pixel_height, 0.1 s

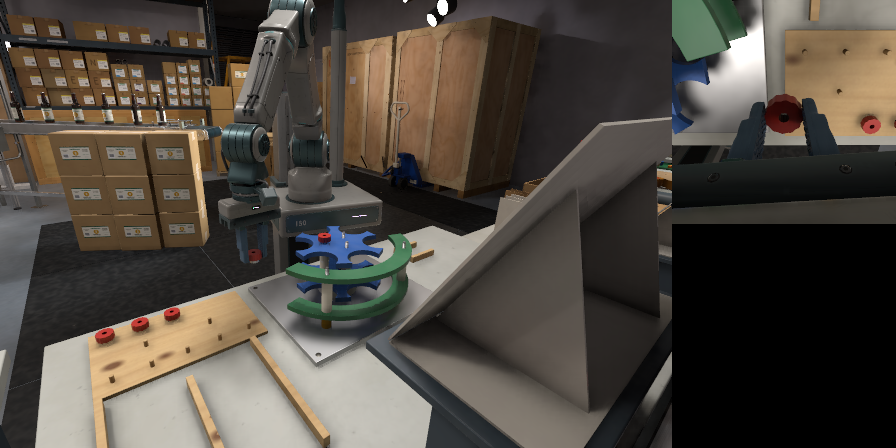R -165 310 629, 0 100 0, -75 0 -66, 31. Base. Camera 470, 1 36 93, 100 -2 0

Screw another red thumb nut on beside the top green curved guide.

R279244185500462500469 B500500500
